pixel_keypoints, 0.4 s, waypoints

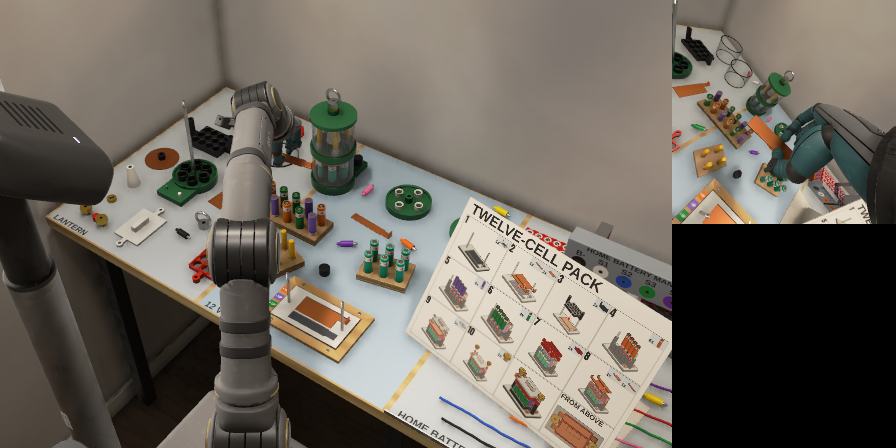R -89 -120 1426, -1 72 69, 44 -62 65, 7, tips 15 24 91, 15 50 92, 6 38 53. Base. Camera 2029, 0 -72 -69

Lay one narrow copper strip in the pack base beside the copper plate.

R463450513462527515468517511t501508497i501492496m500500500 B500500500
